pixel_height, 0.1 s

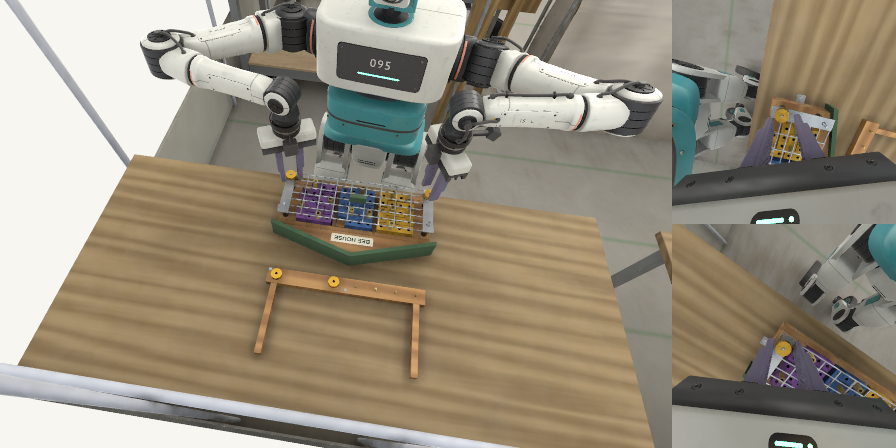R -91 772 599, 0 100 0, 96 0 29, 35. L 270 746 540, 0 100 0, 25 0 -97, 36. Base. Camera 878, 3 87 50, 100 -4 0

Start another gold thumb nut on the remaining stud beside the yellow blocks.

R290173106500442499500 L422193140500474500510 B500500500
